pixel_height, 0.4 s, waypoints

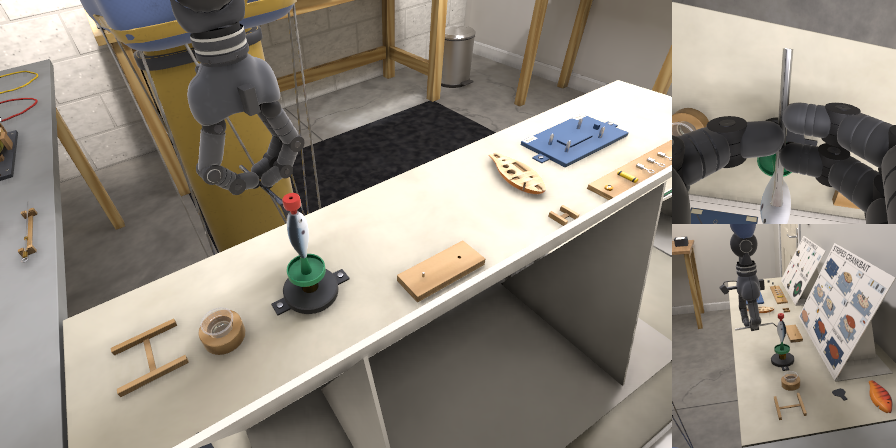R -142 329 471, 1 100 -1, 80 0 60, 0, tips 0 -12 158, 15 9 160, -15 8 160. Base. Camera 484, -6 66 75, 100 10 0

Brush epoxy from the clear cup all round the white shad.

R252171168500501500501t500506497i500493496m500492495 B500500500
